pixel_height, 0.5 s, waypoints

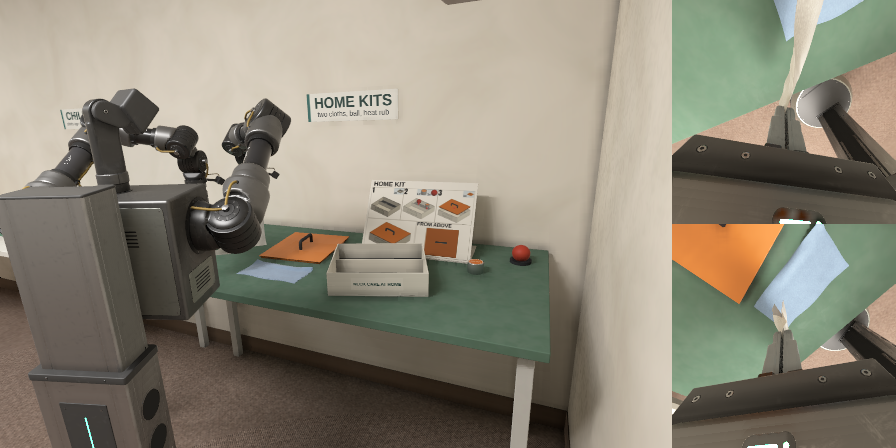R -308 377 1441, 0 100 -1, 47 -1 -88, 2. L -473 378 1355, 0 100 0, 47 0 -89, 2. Base. Camera 594, -2 29 96, 100 5 0

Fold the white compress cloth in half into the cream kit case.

R257212218500493500498 L204222218499492499498 B500500500
